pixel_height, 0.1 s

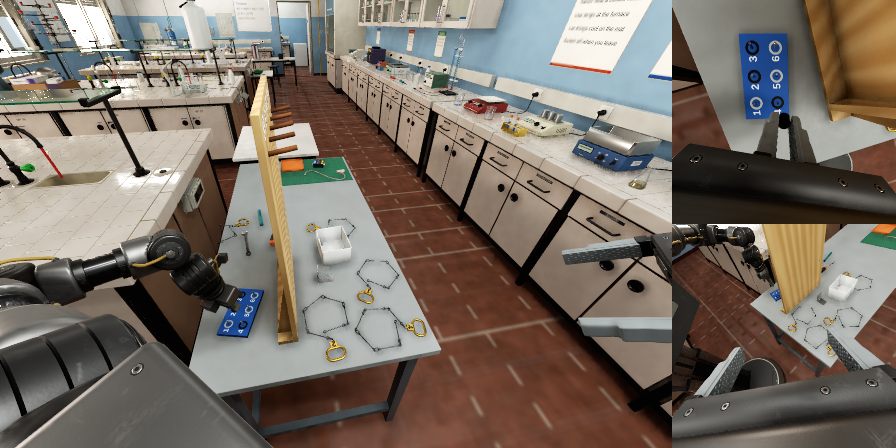R 312 263 208, -72 59 37, 45 -1 89, 110. L -300 647 447, 10 96 26, 95 -1 -32, 15. Base. Camera 790, 0 61 79, 100 0 0

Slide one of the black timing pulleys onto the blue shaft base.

R583287527500500500500 L233306127483497506485 B500500500
